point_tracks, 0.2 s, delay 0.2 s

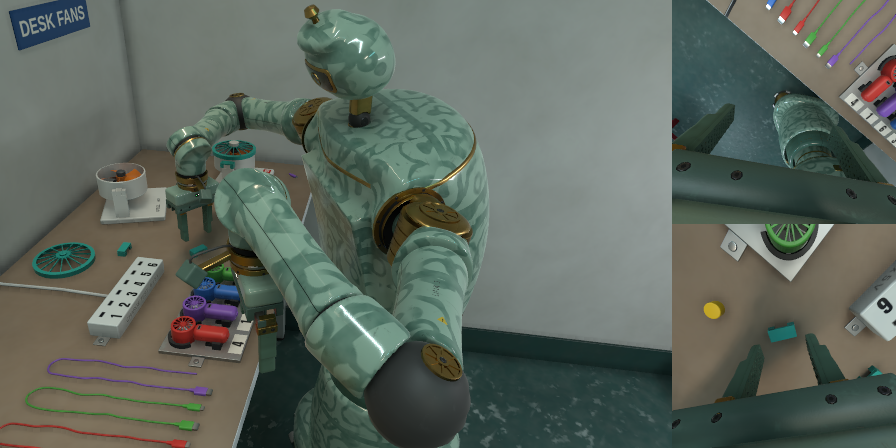R -327 16 1178, -7 86 51, -69 33 -64, 50. L -112 152 709, -6 85 52, -35 -50 79, 110. Base. Camera 707, 7 -85 -51
0: (191.5, 184.0, 1.117)
1: (208.0, 225.1, 1.201)
2: (181.9, 235.1, 1.156)
10: (254.1, 261.8, 0.647)
11: (246.0, 302.2, 0.760)
12: (266.8, 364.8, 0.658)
base: (0.000, 0.000, 0.000)

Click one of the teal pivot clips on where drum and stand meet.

0: (193.2, 188.5, 1.119)
1: (209.5, 229.1, 1.203)
2: (184.1, 239.6, 1.157)
10: (254.1, 261.7, 0.647)
11: (246.0, 302.2, 0.760)
12: (266.8, 364.8, 0.658)
